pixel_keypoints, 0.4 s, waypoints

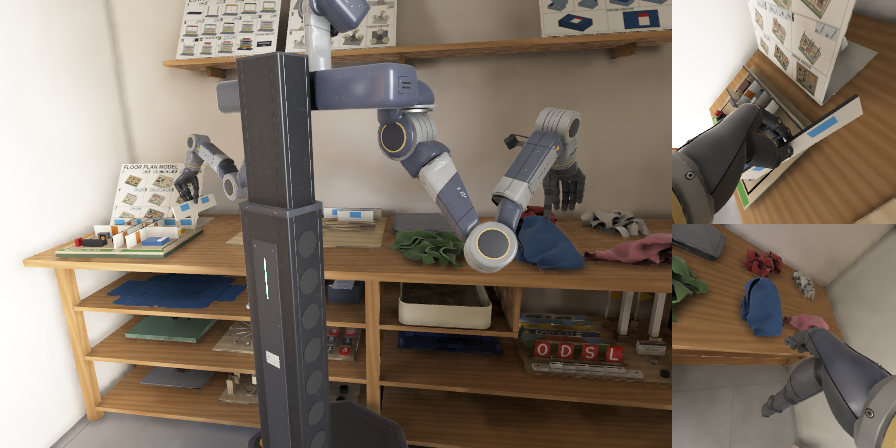R 530 -34 1025, 3 97 26, 64 -22 74, 96, tips 15 -12 123, 21 106 124, 4 106 125, -13 107 122, -28 104 102. L -566 -93 1672, 22 96 19, 91 -14 -39, 1, tips 15 -39 124, 24 -55 125, 5 -55 125, -10 -43 56, -22 -42 51. Base. Camera 477, -3 -96 -26

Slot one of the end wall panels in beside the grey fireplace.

R720404500t500500500 L335430485346473489344474485t502480492i498510496m500510495r500500500l501500500 B500500500
